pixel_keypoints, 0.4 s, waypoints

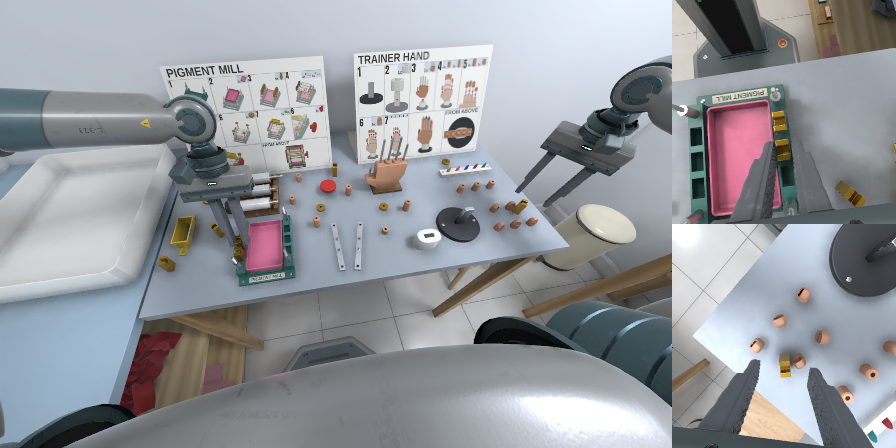R 509 -76 573, 0 57 82, -70 -59 41, 56. L -227 36 524, 6 82 56, -99 14 -9, 19. Camera 500, 0 -57 -82

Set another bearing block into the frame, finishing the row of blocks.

R737397500 L383449483391520486411517487
